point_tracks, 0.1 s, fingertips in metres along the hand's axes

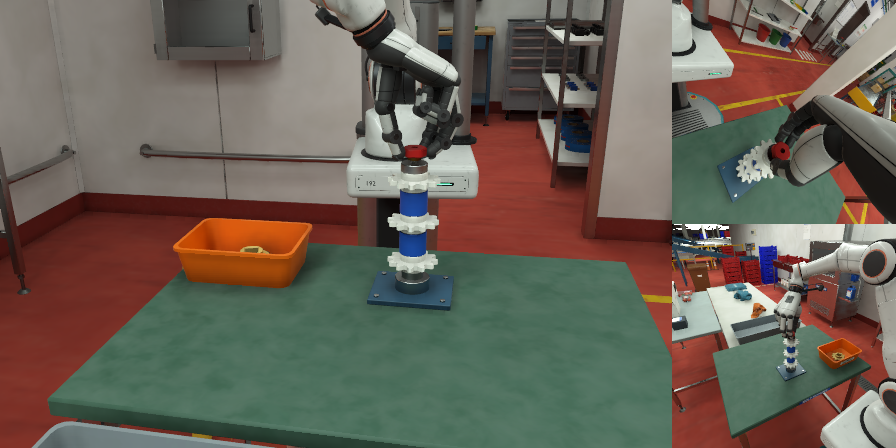R 128 -126 1061, 2 94 35, 94 -14 32, 30, tips 21 39 176, 34 90 178, 8 91 178, -14 61 79, -31 60 72. Base. Camera 517, -2 -94 -35
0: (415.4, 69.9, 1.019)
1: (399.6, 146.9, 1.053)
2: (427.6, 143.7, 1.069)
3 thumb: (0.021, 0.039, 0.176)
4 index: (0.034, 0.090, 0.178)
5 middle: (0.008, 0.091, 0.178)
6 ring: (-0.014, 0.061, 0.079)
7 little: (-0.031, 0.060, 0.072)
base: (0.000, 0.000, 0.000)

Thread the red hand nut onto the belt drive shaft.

0: (415.4, 70.3, 1.019)
1: (403.3, 146.5, 1.057)
2: (423.8, 144.7, 1.066)
3 thumb: (0.025, 0.071, 0.166)
4 index: (0.031, 0.074, 0.172)
5 middle: (0.008, 0.077, 0.172)
6 ring: (-0.014, 0.062, 0.079)
